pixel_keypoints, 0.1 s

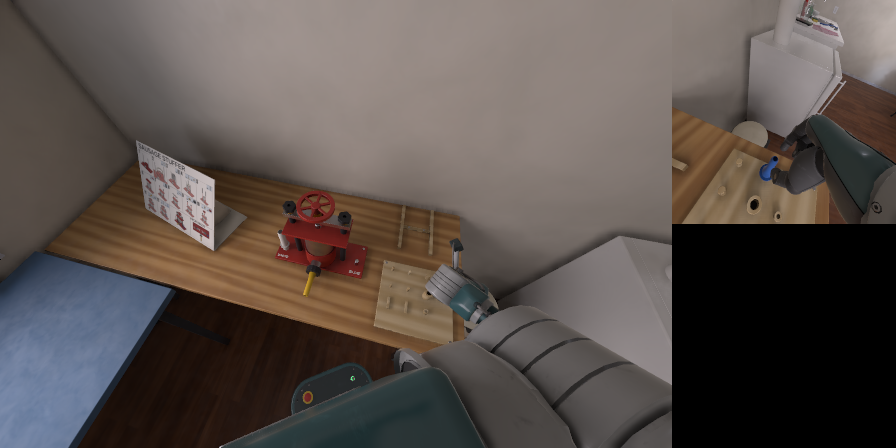R 368 194 713, 8 26 96, 97 21 -14, 17, tips 15 25 124, 15 69 125, 7 43 74, -10 40 66, -21 39 60. Base. Camera 839, 0 -56 -83

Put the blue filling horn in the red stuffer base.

R639597529615595524625598526t500500500i500500500m500500500r500500500l500500500 B500500500
